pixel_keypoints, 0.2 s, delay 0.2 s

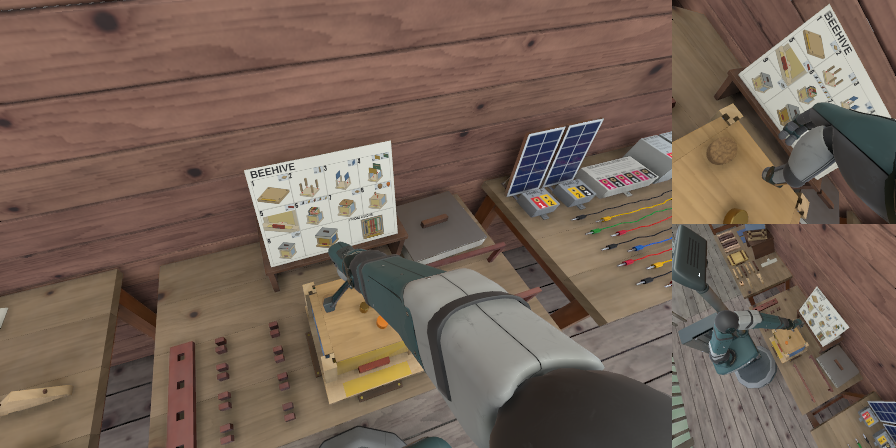R 22 119 708, 12 55 82, -43 -72 55, 49, tips 16 14 124, 21 79 126, 4 79 125. Base. Head 70 53. Camera 873, 0 -61 -79

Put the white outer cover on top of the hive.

R503536501516589501503555501t500500500i500500500m500500500 B575501510 E500500
